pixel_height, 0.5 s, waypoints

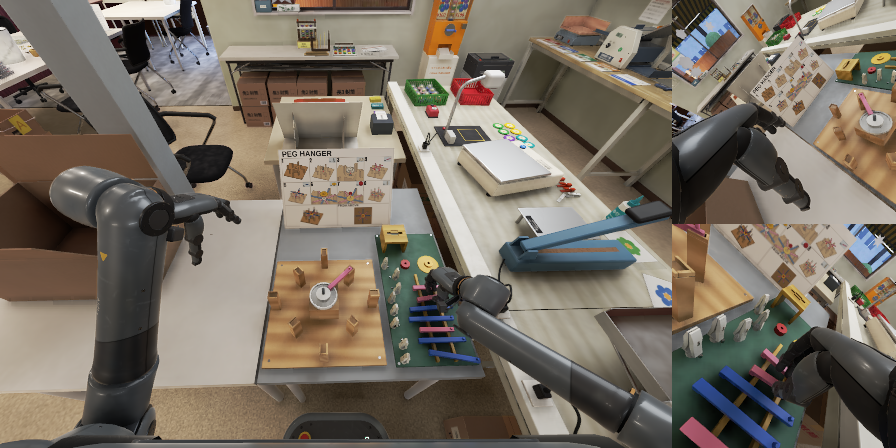R 295 708 346, 0 100 -1, -17 1 99, 14, tips 17 31 123, 25 62 125, 6 62 125, -13 40 67. L -254 416 330, -1 100 -1, -33 -1 -94, 96, tips 17 13 122, 29 -106 123, 6 -107 125, -18 -107 121. Base. Head 0 49. Camera 759, 0 75 66, 100 0 0

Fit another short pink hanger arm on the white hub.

R430294031501501501501t500500500i500500500m500500500r500500500 L214236342 B500500500
